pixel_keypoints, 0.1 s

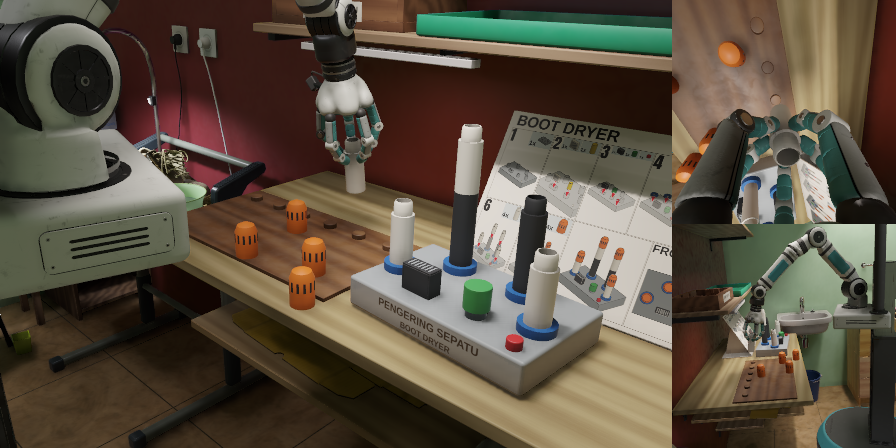R 31 -135 1170, 16 84 52, 93 4 -35, 31, tips 0 -22 146, 22 -7 146, 15 19 146, -14 20 146, -22 -7 146. Base. Camera 1254, 1 -93 -37

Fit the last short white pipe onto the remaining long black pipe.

R522286460524379462542379465t500513493i482507490m487485490r511482489l520507489
